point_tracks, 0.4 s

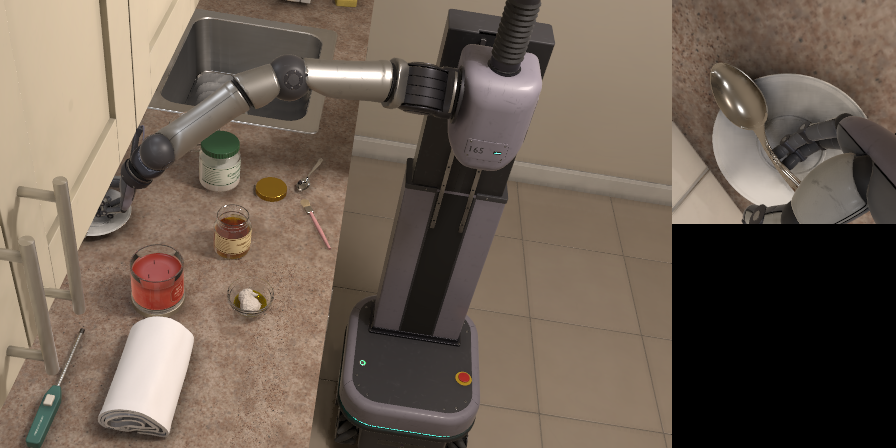R -503 -53 1639, -99 16 6, 16 70 70, 42, tips 13 12 105, 20 66 105, 6 67 105, -8 34 55. Camera 1193, 12 -72 -68
0: (146.1, 187.8, 1.631)
1: (83.6, 186.1, 1.617)
2: (94.7, 207.8, 1.661)
3: (0.013, 0.012, 0.105)
4: (0.020, 0.066, 0.105)
5: (0.006, 0.067, 0.105)
6: (-0.008, 0.034, 0.055)

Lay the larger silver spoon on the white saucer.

0: (145.0, 186.4, 1.629)
1: (81.1, 182.4, 1.610)
2: (94.7, 208.8, 1.662)
3: (0.012, 0.005, 0.105)
4: (0.020, 0.074, 0.105)
5: (0.006, 0.074, 0.105)
